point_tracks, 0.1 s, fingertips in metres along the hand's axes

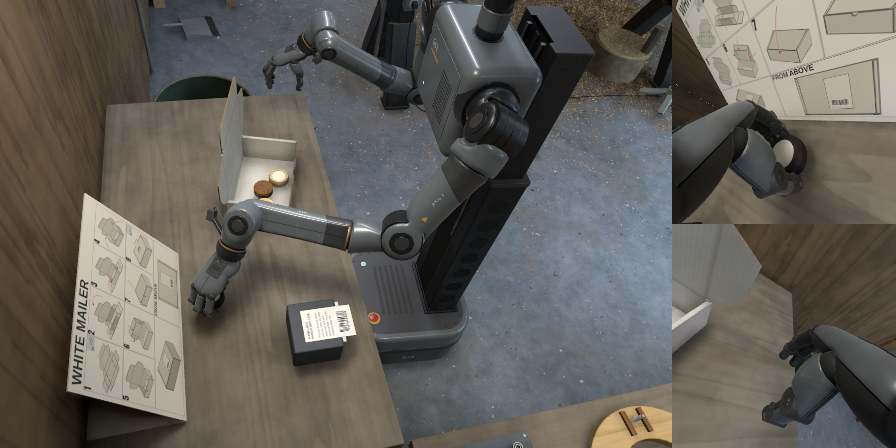R -155 -419 1519, -10 61 79, -99 -16 -1, 68, tips 17 4 123, 27 89 125, 6 89 124, -16 89 121. L -289 169 1179, -9 61 79, 55 -63 55, 51, tips 17 -12 124, 27 -80 125, 6 -79 125, -15 -72 121. Base. Camera 1105, 10 -61 -79
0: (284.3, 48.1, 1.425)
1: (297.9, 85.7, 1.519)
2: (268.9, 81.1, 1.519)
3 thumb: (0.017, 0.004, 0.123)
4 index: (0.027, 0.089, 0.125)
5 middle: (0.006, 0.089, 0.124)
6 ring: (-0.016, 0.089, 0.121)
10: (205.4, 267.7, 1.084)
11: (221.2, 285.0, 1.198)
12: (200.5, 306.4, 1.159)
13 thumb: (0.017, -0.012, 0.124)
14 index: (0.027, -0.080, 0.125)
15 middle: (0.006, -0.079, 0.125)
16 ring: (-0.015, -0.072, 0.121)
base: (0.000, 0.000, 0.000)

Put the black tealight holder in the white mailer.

0: (284.5, 48.0, 1.425)
1: (298.0, 85.5, 1.519)
2: (269.1, 81.0, 1.519)
3 thumb: (0.017, 0.005, 0.123)
4 index: (0.027, 0.088, 0.125)
5 middle: (0.006, 0.088, 0.124)
10: (207.6, 251.2, 1.056)
11: (221.8, 272.9, 1.166)
12: (204.3, 289.5, 1.135)
13 thumb: (0.018, -0.029, 0.122)
14 index: (0.026, -0.071, 0.124)
15 middle: (0.006, -0.071, 0.123)
